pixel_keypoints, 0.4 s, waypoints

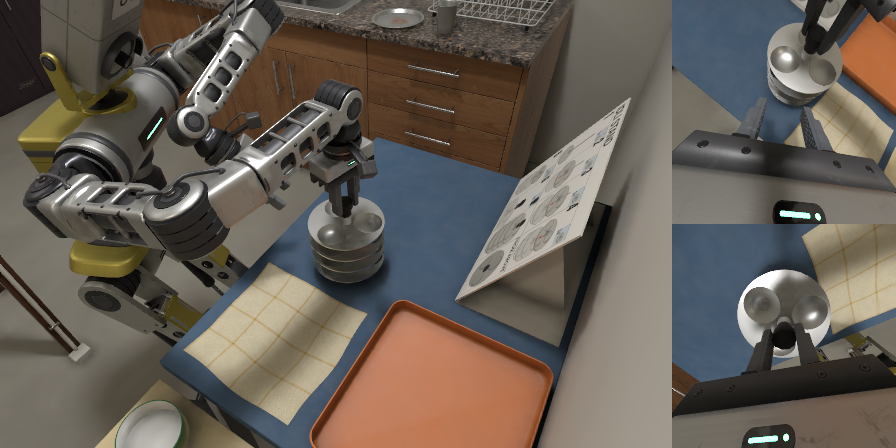R 17 -38 833, 7 71 70, -74 51 -45, 30. L -108 -60 867, 71 53 46, -7 71 -70, 48. Base. Camera 1569, -7 -71 -70

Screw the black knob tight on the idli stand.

R504392501514472486503470518 L394398500 B500500500
